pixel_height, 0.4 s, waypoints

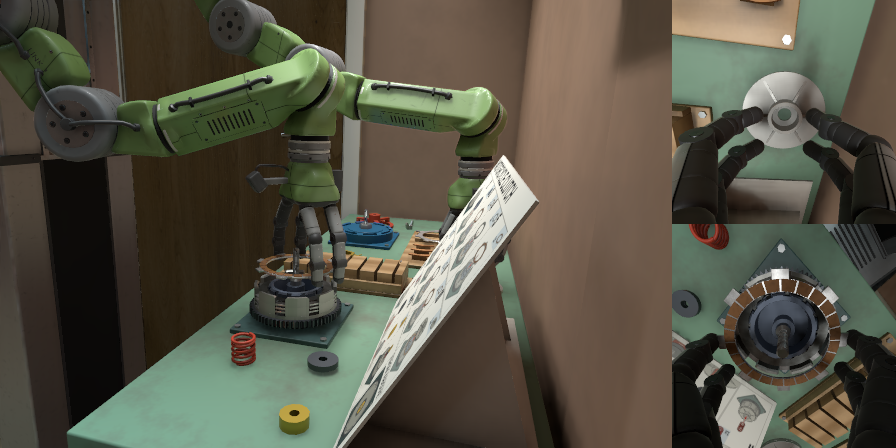R -37 215 675, 0 100 0, -48 0 87, 118, tips 18 -68 147, 18 66 147, -18 61 149, -18 -61 149. L 252 250 819, 5 100 -1, 98 -5 -19, 40, tips 19 28 146, 18 -28 147, -18 -28 147, -18 28 146. Base. Camera 306, 1 23 97, 100 -2 0

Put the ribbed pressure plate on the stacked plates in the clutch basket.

R306264084500500500485t500503501i500496501m500501500r500499500 L471258056500500500501i500500500m500500500r500500500
